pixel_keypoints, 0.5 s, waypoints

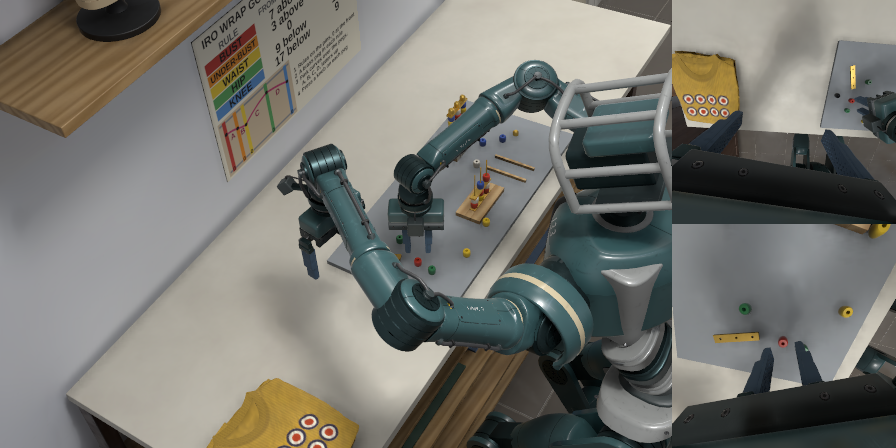R 172 46 1899, 10 69 72, 99 0 -15, 31. L 1 49 1624, 10 69 72, 68 -58 46, 110. Base. Camera 2289, -10 -69 -72

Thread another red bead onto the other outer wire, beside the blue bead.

R578494515568551514592551514 L492469500 B500500500
